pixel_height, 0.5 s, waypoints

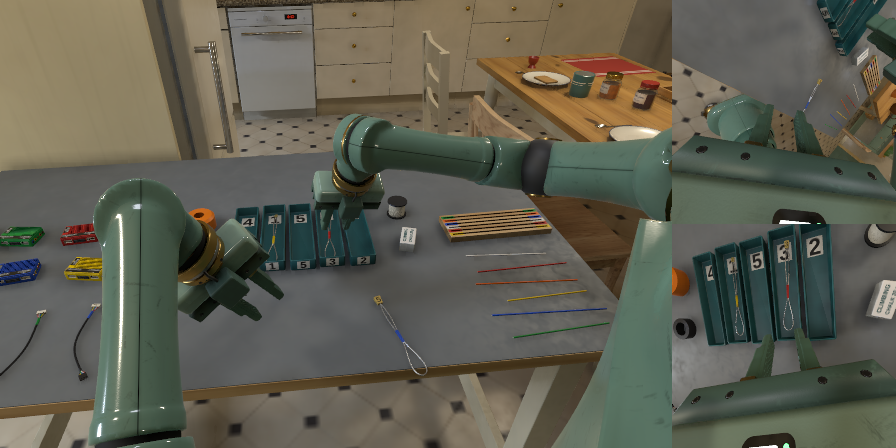R -8 457 649, -22 91 35, 97 15 21, 30. L -103 413 408, 42 85 31, 73 -52 44, 30. Camera 556, -1 58 81, 100 2 0

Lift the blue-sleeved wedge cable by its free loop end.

R347224123478458545500 L361319089485514536500
